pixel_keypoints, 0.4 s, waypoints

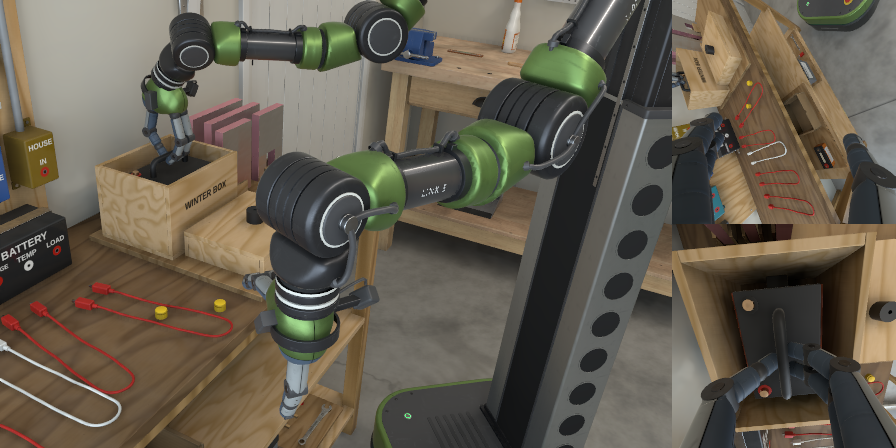R -324 -136 1214, -4 88 47, 90 24 -36, 5, tips 0 -12 145, 12 10 146, -12 10 146. L -70 132 704, -30 38 87, 25 92 -31, 126, tips 0 75 145, 12 -74 147, -12 -74 147. Base. Camera 642, 7 -88 -47

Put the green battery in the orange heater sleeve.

R329306500327393502342399498t500493500i500507500m500507500 L465633500453771500425582500 B500500500
